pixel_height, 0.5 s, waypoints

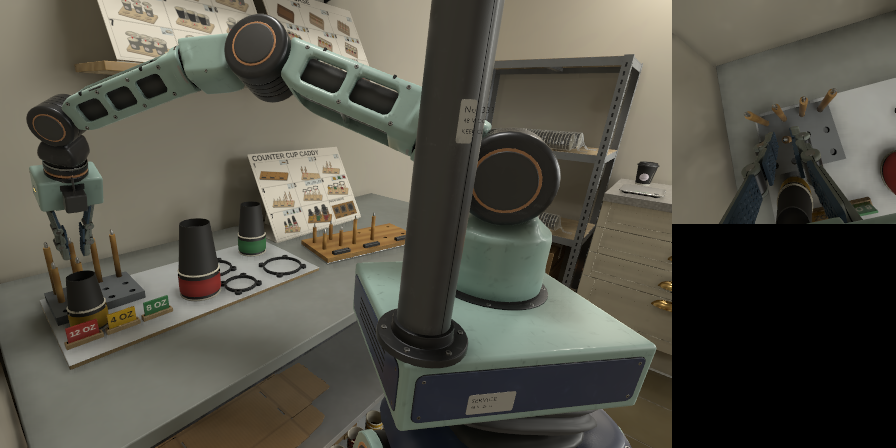R -520 304 680, -29 91 28, 70 0 72, 21. Camera 445, 1 33 95, 100 -4 0

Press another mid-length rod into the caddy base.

R074251127500499500500
